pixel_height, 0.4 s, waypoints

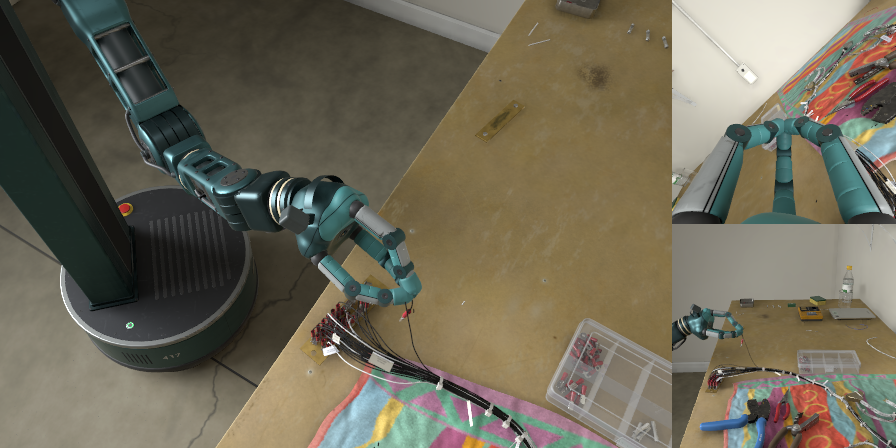R 78 551 295, 73 15 -67, -33 93 -16, 0, tips 0 -6 151, 6 3 150, -6 3 151. Camera 731, 0 82 57, 100 0 0

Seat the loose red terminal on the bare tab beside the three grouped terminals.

R395277097514506504505t500513492i484491489m517490488
